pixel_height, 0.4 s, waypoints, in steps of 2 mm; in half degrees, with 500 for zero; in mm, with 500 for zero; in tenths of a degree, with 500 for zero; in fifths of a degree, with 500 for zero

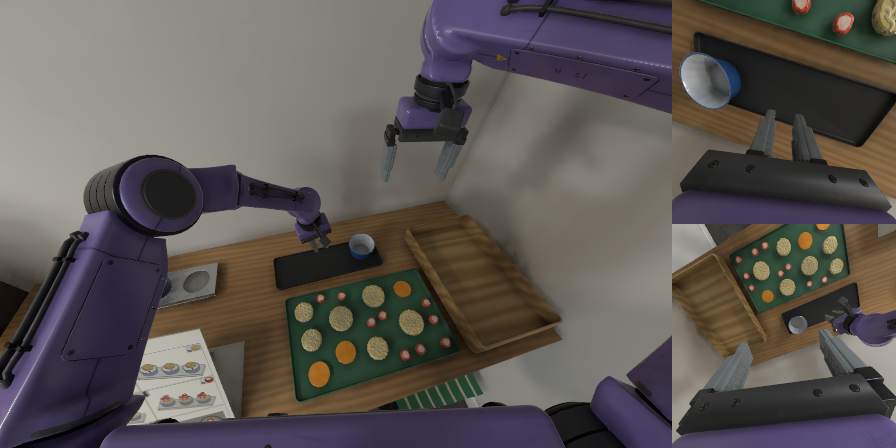R 144 252 345, 0 100 0, -100 0 -4, 94. L -51 606 431, 17 98 6, -92 18 -34, 26. Base. Head -2 49. Camera 1530, 0 76 65, 100 0 0

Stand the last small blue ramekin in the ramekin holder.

R412171639 L348239458500510499500 B500500500
